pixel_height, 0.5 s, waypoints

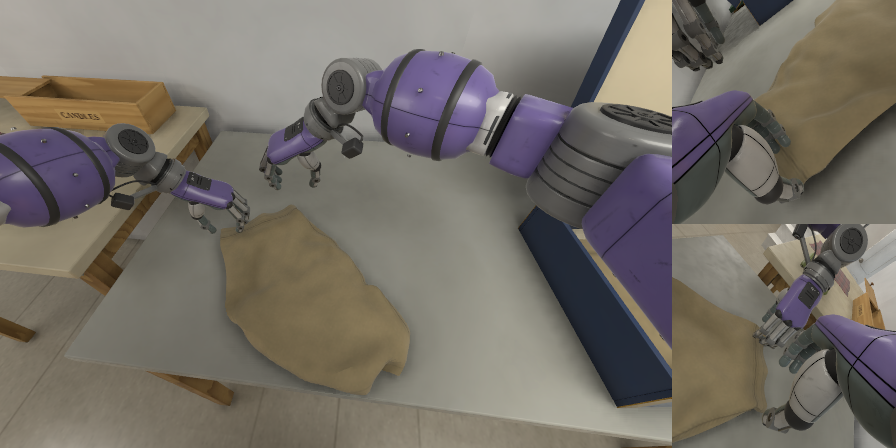R -80 365 414, 0 98 19, -100 0 0, 54, tips 15 12 124, 21 81 125, 4 82 126, -13 81 122. L -240 467 383, 0 100 0, -99 0 -15, 41, tips 15 -19 124, 21 -75 125, 4 -75 125, -13 -75 122. Base. Head 0 50. Camera 518, 0 77 64, 100 0 0

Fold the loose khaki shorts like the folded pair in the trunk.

R296187141499499500499t500500500i500500500m500500500r500500500 L212210103500499500504t500502500i500498500m500498500r500498500 B500500500 E500500
